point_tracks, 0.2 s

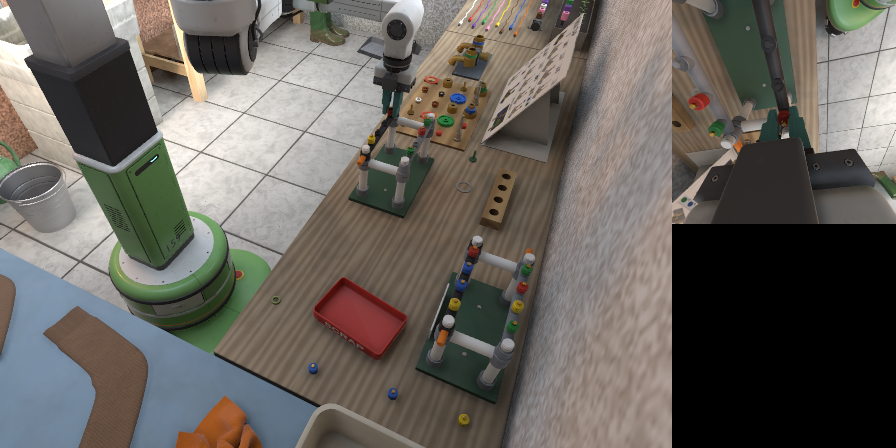R 144 -300 1173, -1 67 74, -90 -33 29, 17. Base. Camera 837, 1 -68 -74
0: (395.2, 65.6, 1.084)
1: (396.8, 110.2, 1.168)
2: (383.6, 106.6, 1.178)
base: (0.000, 0.000, 0.000)

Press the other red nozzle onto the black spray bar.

0: (395.1, 66.5, 1.086)
1: (393.7, 110.2, 1.172)
2: (386.5, 108.2, 1.178)
